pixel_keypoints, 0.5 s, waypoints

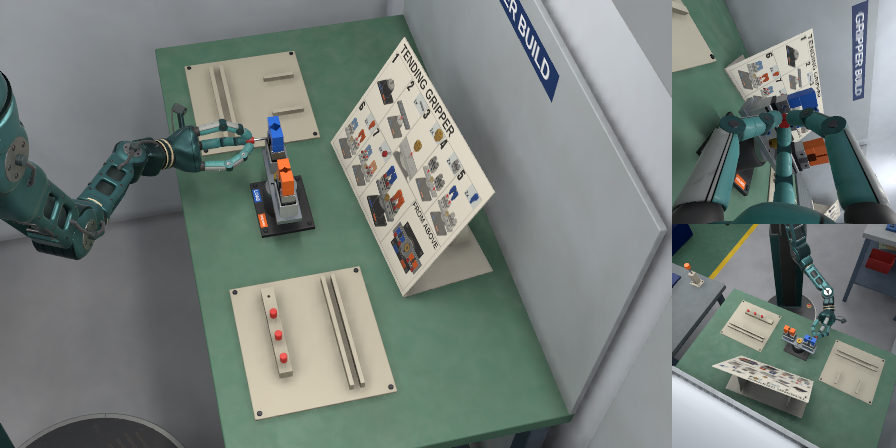R -180 -165 1902, 98 -16 14, 16 18 -97, 7, tips 0 -11 151, 11 6 151, -11 6 151. Base. Camera 1548, 2 -60 -80

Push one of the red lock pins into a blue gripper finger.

R356387501415373503416375500t500520488i475486482m525486482 B500500500
